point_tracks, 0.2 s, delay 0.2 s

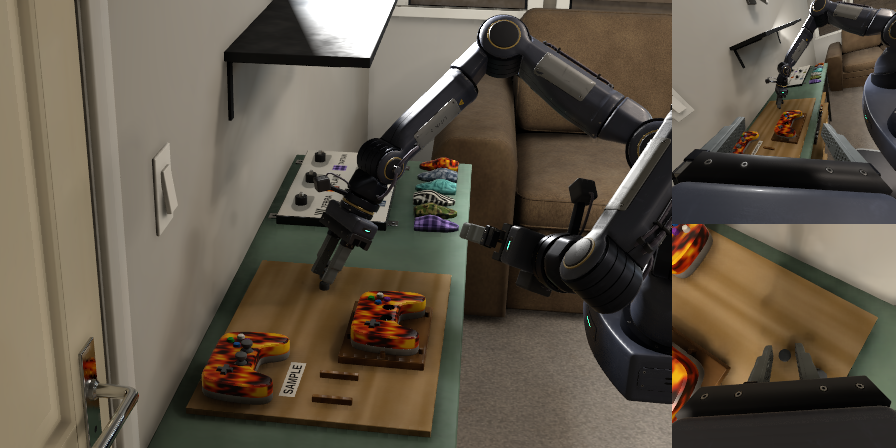R -21 86 1923, -46 88 12, -46 -35 81, 31. L 223 28 1387, -30 -12 95, 90 30 33, 110. Base. Camera 1700, 1 -92 -39
0: (353.7, 211.8, 1.909)
1: (329.7, 276.5, 1.902)
2: (316.6, 265.4, 1.944)
10: (553.4, 258.7, 1.274)
11: (549.1, 259.4, 1.409)
12: (464.4, 229.5, 1.366)
base: (0.000, 0.000, 0.000)

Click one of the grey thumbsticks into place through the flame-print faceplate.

0: (353.7, 211.7, 1.908)
1: (325.6, 273.0, 1.915)
2: (320.4, 268.5, 1.931)
10: (553.3, 258.6, 1.274)
11: (548.9, 259.5, 1.409)
12: (464.3, 229.5, 1.366)
